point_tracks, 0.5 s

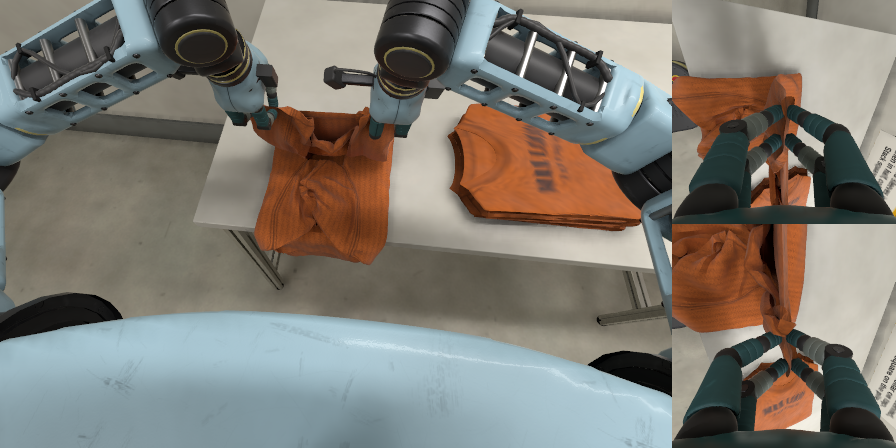R 81 -170 484, 4 0 100, 9 -100 -1, 1, tips 19 -8 129, 19 9 131, -19 14 130, -19 -2 130. L -120 -188 491, 4 -1 100, 9 -100 -1, 0, tips 19 9 132, 19 -7 132, -19 -9 131, -19 7 132. Base. Head 6 66. Camera 1390, 0 -41 -91
0: (399.6, 79.4, 0.364)
1: (385.9, 121.3, 0.484)
2: (387.1, 108.3, 0.484)
3: (0.019, -0.008, 0.129)
4: (0.019, 0.009, 0.131)
5: (-0.019, 0.014, 0.130)
6: (-0.019, -0.002, 0.130)
10: (231.6, 67.7, 0.371)
11: (260.3, 99.0, 0.491)
12: (259.2, 111.5, 0.491)
13: (0.019, 0.009, 0.132)
14: (0.019, -0.007, 0.132)
15: (-0.019, -0.009, 0.131)
16: (-0.019, 0.007, 0.132)
base: (0.000, 0.000, 0.000)
head: (0.101, 1.151)

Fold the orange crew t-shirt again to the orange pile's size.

0: (399.3, 81.9, 0.368)
1: (385.8, 121.7, 0.488)
2: (387.0, 109.0, 0.487)
3: (0.019, 0.009, 0.120)
4: (0.019, -0.022, 0.111)
5: (-0.019, -0.015, 0.114)
6: (-0.019, 0.025, 0.111)
10: (233.4, 70.5, 0.375)
11: (261.4, 99.7, 0.495)
12: (260.3, 112.2, 0.495)
13: (0.019, -0.014, 0.119)
14: (0.019, 0.026, 0.109)
15: (-0.019, 0.021, 0.111)
16: (-0.019, -0.026, 0.110)
head: (0.101, 1.150)
